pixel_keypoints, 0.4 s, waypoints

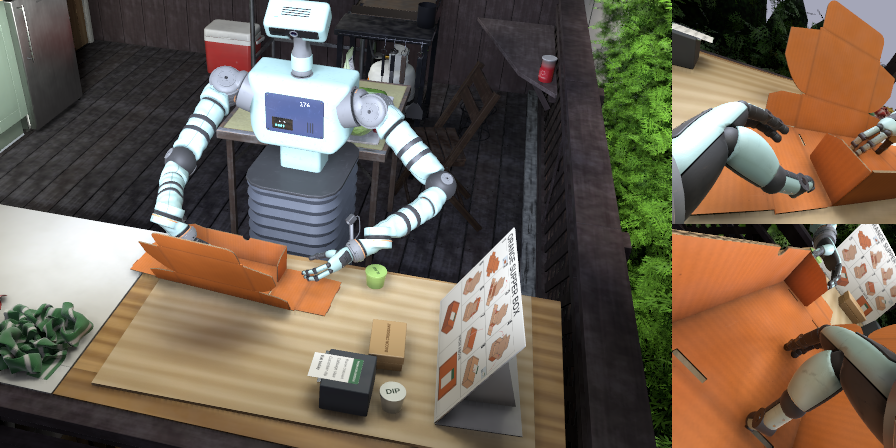R -348 132 1989, -2 84 55, 98 13 -17, 81, tips 14 -7 102, 18 89 104, 3 91 105. L -71 113 1956, -92 16 36, 21 -57 79, 56, tips 13 -5 105, 18 -75 106, 3 -74 105. Base. Camera 1263, 4 -83 -56

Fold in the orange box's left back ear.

R371522503358571503389579504t498502501i500500500m501492503 L517557493478553494471582491t500500499i500501500m500499500 B500500500
